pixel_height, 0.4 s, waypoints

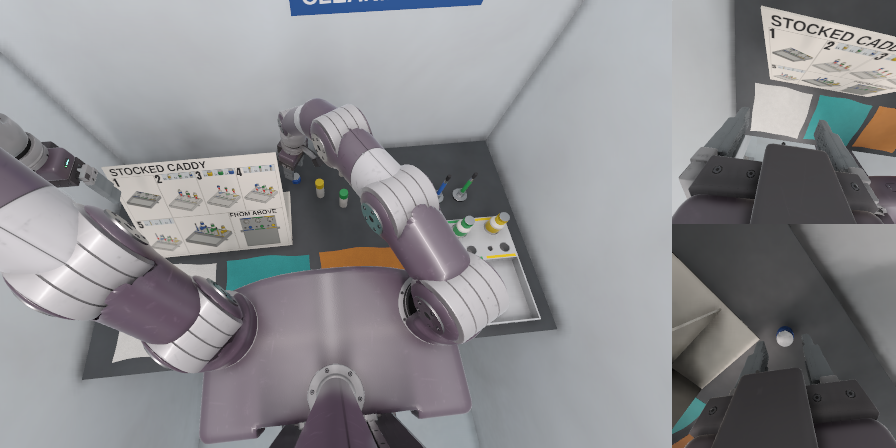R -135 787 543, -13 99 5, 41 1 91, 50. L -498 513 286, 0 100 0, 100 0 10, 94. Base. Head -6 66. Camera 855, 0 91 41, 100 0 0

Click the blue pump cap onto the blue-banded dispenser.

R295177015500500500497 L086196341
